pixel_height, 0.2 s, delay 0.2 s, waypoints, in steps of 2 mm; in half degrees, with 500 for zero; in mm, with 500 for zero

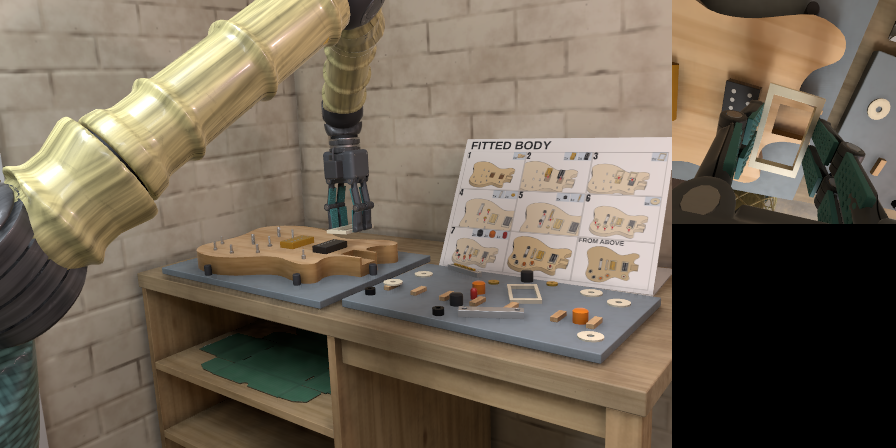R 13 256 1300, 1 100 -6, 76 -4 -65, 51. Camera 1257, -1 20 98, 100 6 0

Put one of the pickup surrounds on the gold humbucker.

R314218501497500499490
